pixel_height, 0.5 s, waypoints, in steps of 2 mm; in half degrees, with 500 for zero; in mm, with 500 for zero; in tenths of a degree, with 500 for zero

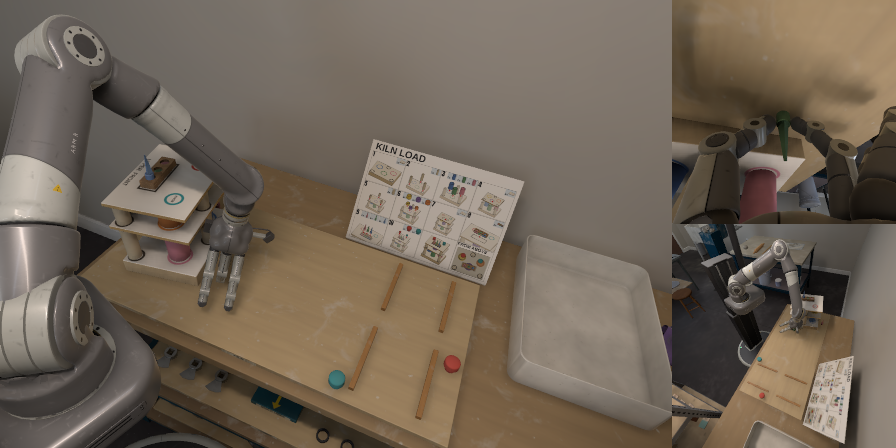R -227 851 734, -25 97 -7, 5 -6 -100, 19, tips 0 -23 176, 30 125 156, 0 19 179, -30 125 157. Base. Camera 1711, 5 67 74, 100 -8 0

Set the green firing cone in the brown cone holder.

R220259448500500500481t500514495i500492507m500477491r500492506 B500500500
